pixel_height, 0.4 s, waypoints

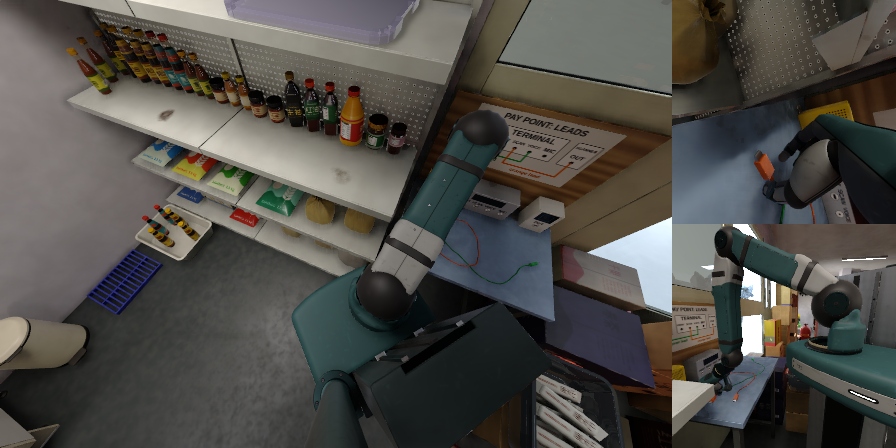R 376 835 498, 41 91 -4, 11 0 99, 19, tips 15 23 124, 15 71 125, 6 44 74. Base. Camera 867, 0 86 51, 100 0 0

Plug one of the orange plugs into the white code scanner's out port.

R420224014500502500499t500500500i500500500m500500499 B500500500
